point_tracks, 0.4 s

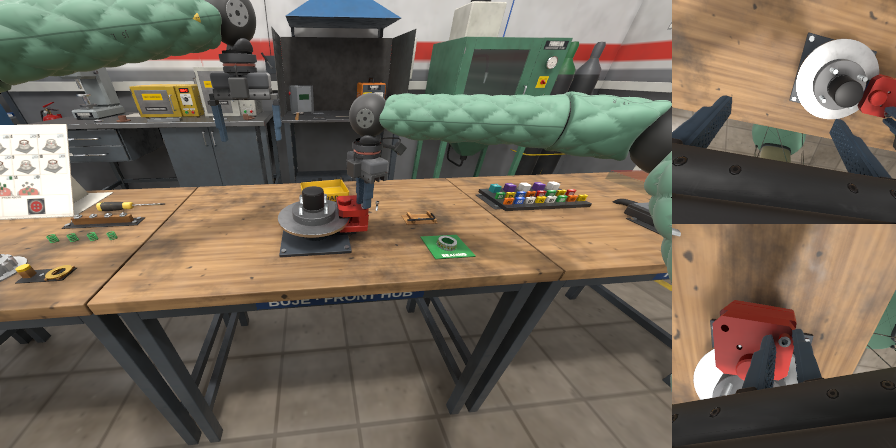R 73 -59 644, 0 85 53, 47 47 -75, 20. L -193 -203 558, 0 85 52, 99 -5 9, 110. Base. Head -6 31. Camera 410, 0 -85 -53
0: (365.7, 155.0, 0.580)
1: (358.6, 197.4, 0.659)
2: (367.1, 203.5, 0.629)
10: (239.8, 72.2, 0.495)
11: (279.4, 133.5, 0.564)
12: (220.9, 134.6, 0.552)
base: (0.000, 0.000, 0.000)
head: (-0.101, 0.545)

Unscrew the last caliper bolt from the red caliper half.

0: (365.6, 155.1, 0.581)
1: (360.5, 197.3, 0.661)
2: (365.0, 204.1, 0.627)
10: (239.6, 72.3, 0.495)
11: (279.3, 133.5, 0.564)
12: (220.8, 134.7, 0.552)
